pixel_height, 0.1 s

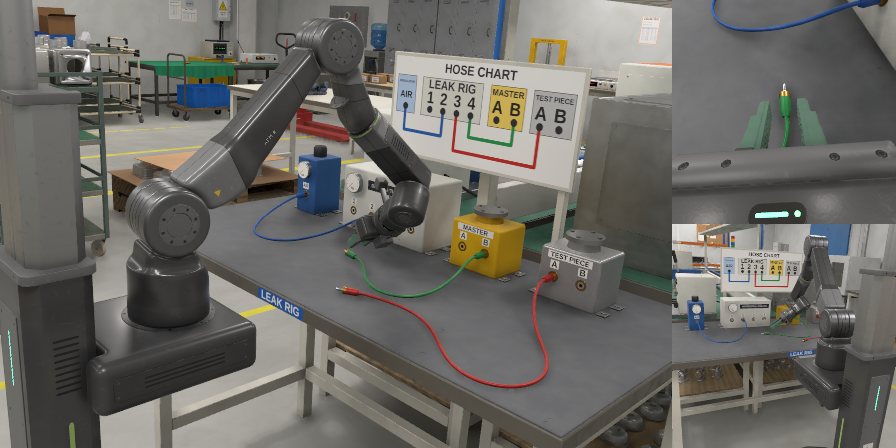R 80 498 1549, -41 60 68, 85 0 52, 27. Base. Camera 549, 1 28 96, 100 -5 0

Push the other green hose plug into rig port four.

R354246032499501500500 B500500500
